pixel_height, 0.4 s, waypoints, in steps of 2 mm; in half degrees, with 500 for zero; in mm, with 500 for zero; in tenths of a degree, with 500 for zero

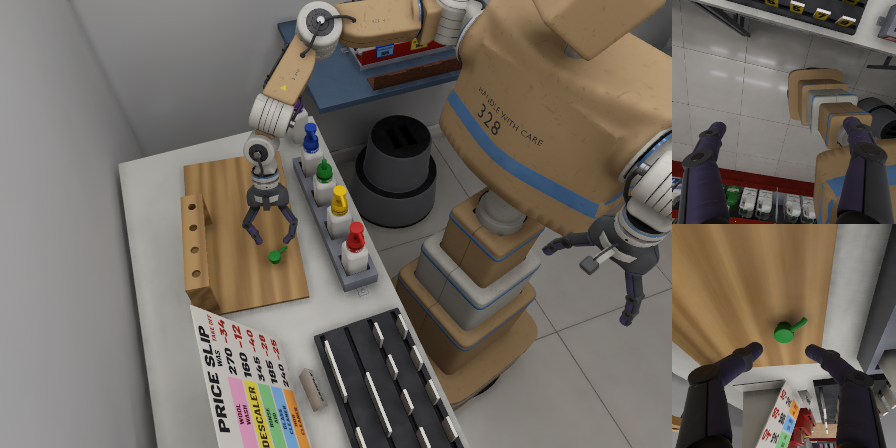R -148 949 608, 2 93 -37, 100 0 5, 47, tips 0 -32 146, 0 32 146. L 393 670 349, 0 100 0, -57 0 82, 126, tips 0 75 146, 0 -74 147. Base. Camera 1876, 0 83 56, 100 0 0

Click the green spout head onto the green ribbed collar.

R272240459500501500499t500502500i500498500 L586281603 B500500500
